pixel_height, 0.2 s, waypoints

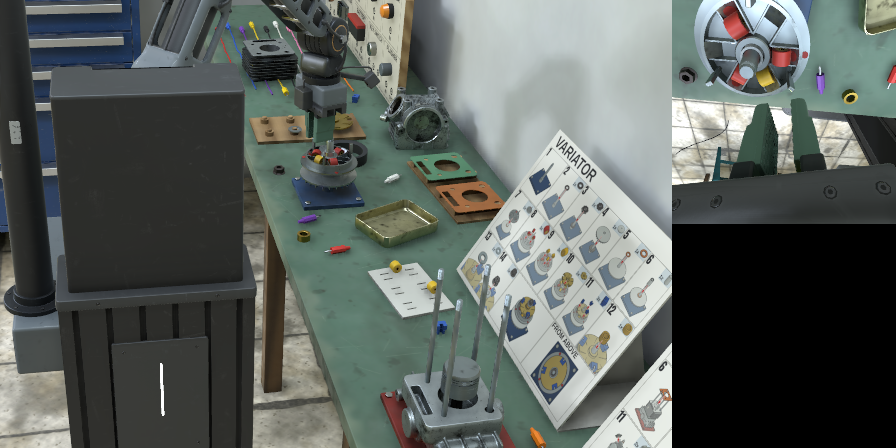R 13 796 1712, 2 100 -4, 54 -4 -84, 16. Base. Camera 946, 3 50 87, 100 -6 0

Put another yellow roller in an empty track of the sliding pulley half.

R324133155500530500514 B500500500
